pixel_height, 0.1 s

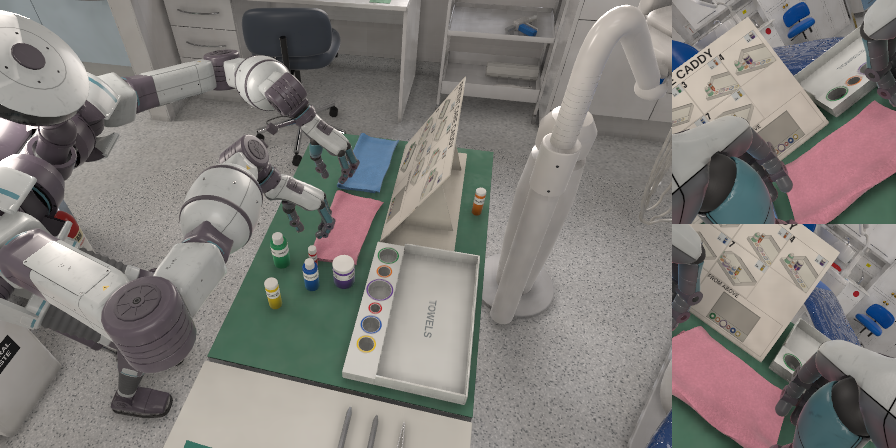R -104 904 850, 4 100 -2, 98 -5 -20, 33, tips 21 31 153, 30 85 155, 6 84 154. L -46 904 1046, 6 100 -2, -93 6 37, 32, tips 21 -32 153, 30 -84 154, 6 -84 155. Base. Camera 999, -3 73 69, 100 4 0

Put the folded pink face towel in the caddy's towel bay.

R314237059501501499501t500500500i500500500m500500500 L337184059500500500499t500500500i500500500m500501500 B500500500
